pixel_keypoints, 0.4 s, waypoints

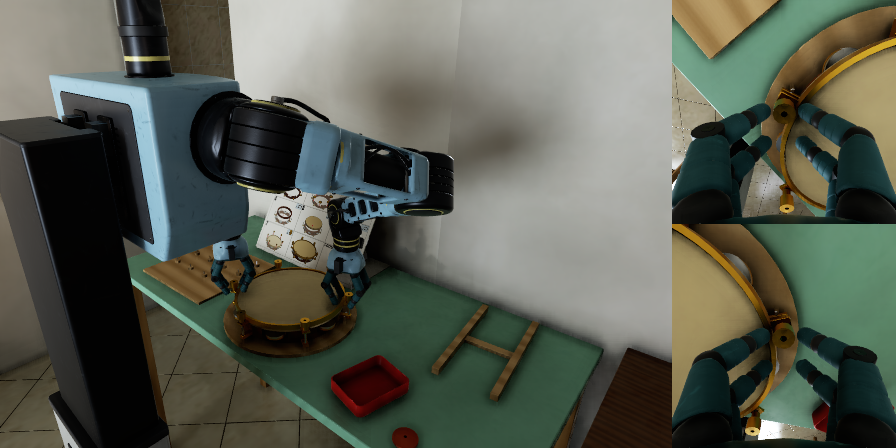R 24 176 1069, 0 92 38, 91 16 -39, 24, tips 18 -20 131, 19 20 131, -19 20 131, -19 -20 131. L -255 153 1125, 1 93 38, 96 -11 25, 25, tips 19 21 131, 19 -20 131, -19 -20 131, -19 20 131. Base. Camera 651, 0 -92 -38

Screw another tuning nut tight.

R517540503512611483522603520t500501500i500500500m500500499r500500499 L401521511407580520401591501i500500500m500501500r500499500 B500500500
